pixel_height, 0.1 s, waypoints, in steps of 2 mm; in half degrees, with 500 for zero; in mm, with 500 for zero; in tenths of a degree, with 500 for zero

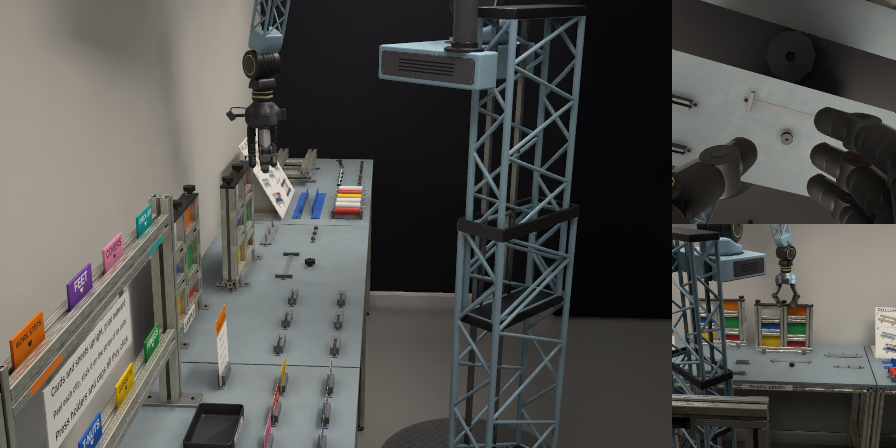R -202 516 2360, 0 100 0, -16 0 99, 42, tips 0 -34 176, 30 32 178, 0 31 178, -30 31 178. Base. Camera 1621, 0 28 96, 100 -1 0

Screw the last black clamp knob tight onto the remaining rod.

R274168542500461500501t500500500i500499500m500500500r500500500 B501500500
